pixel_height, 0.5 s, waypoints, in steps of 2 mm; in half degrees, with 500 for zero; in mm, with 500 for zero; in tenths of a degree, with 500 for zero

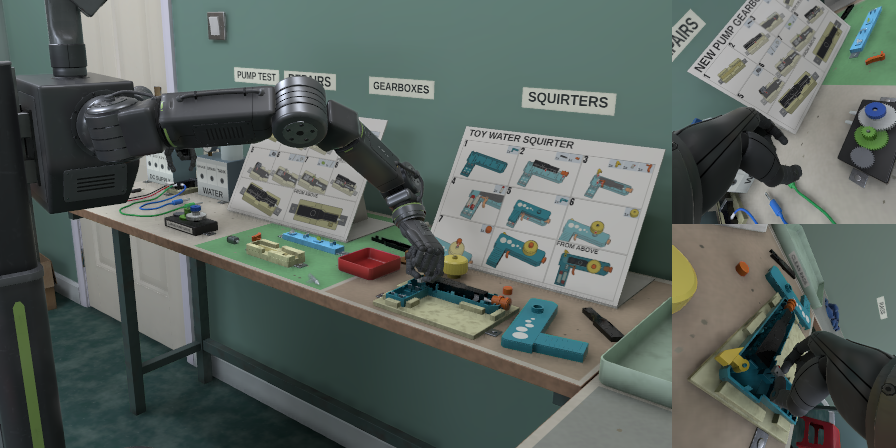R 158 488 1234, -22 95 -21, 69 0 -72, 1, tips 15 28 90, 16 46 91, 5 37 54, -9 35 48, -18 34 44. L -412 386 1813, 0 100 0, -94 0 -34, 20, tips 13 -17 104, 13 -62 105, 5 -37 62, -8 -34 55, -18 -33 50. Base. Camera 1323, 0 29 96, 100 1 0

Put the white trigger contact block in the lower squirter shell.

R420283417500500500499t500504498i500497498m500499501r500500500l501499501 L181167468500500500501t500500500i500501500m500500500l499500499 B500500500
